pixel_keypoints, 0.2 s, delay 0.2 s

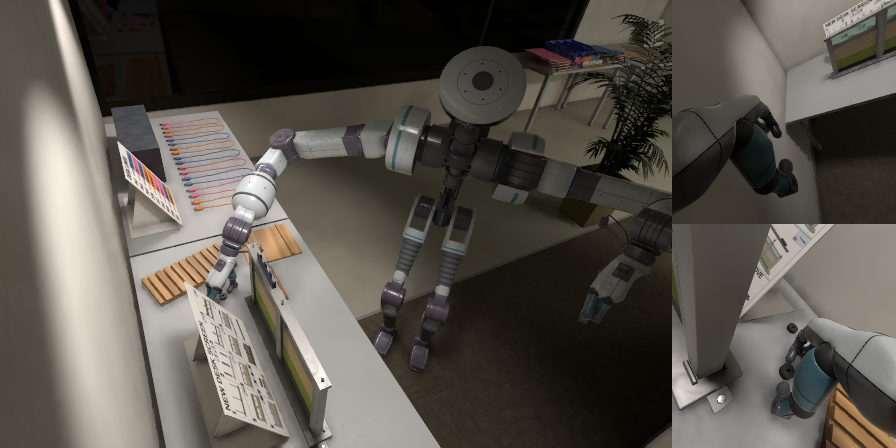R -403 263 1456, -8 78 62, -53 50 -69, 23, tips 24 28 133, 25 88 136, 8 54 93. L 629 222 1021, -9 78 62, 67 -42 61, 27, tips 24 -25 133, 25 -90 135, 9 -54 93. Base. Camera 1150, 8 -77 -63

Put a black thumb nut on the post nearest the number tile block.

R384574501390605498384613503t500504500i500496499m500500500 L772581500751624498745637502t500500501i500500500m500500500 B500500500
